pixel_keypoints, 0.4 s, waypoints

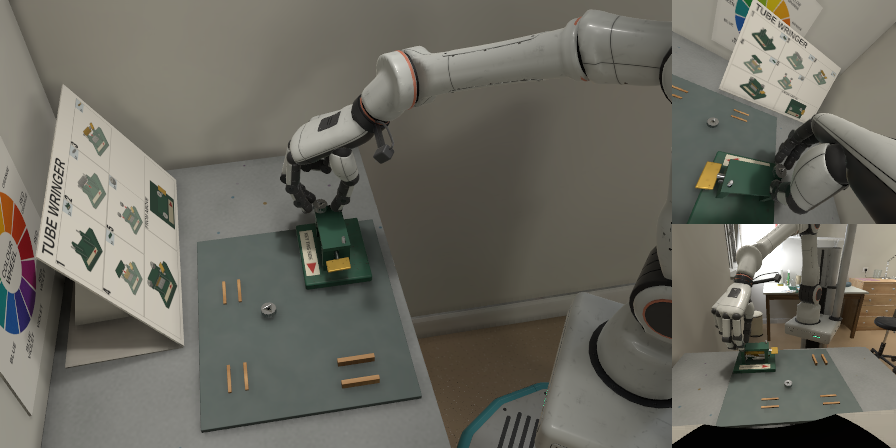R -24 -41 1184, 2 69 72, -98 -13 16, 29, tips 21 41 176, 33 92 178, 9 92 178, -14 57 94, -30 55 84. Base. Camera 934, -2 -70 -72

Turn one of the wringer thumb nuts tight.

R483386501497461506473468495t500500500i500500500m499500499r500501499l500501499 B500500500
